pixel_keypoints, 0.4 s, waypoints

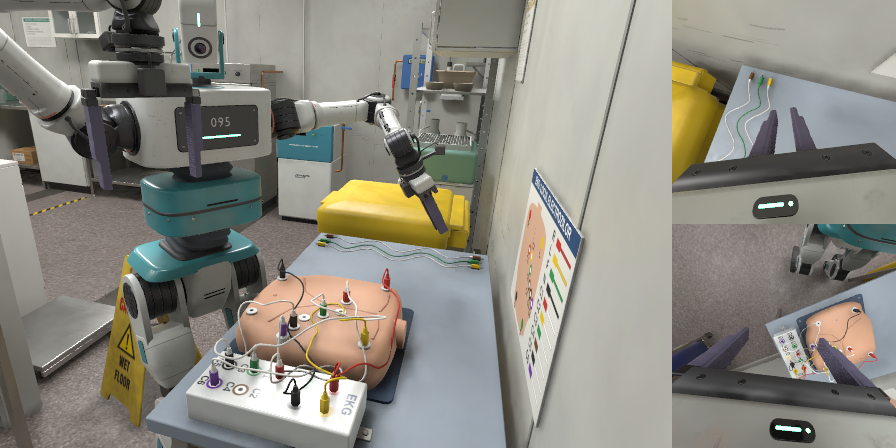R -287 -78 676, -3 94 34, 73 -21 65, 128. L 281 6 1160, 48 80 35, 13 34 -93, 25. Base. Camera 538, 3 -94 -34

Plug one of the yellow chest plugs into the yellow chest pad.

R309307500 L588473590617520564616513561 B500500500
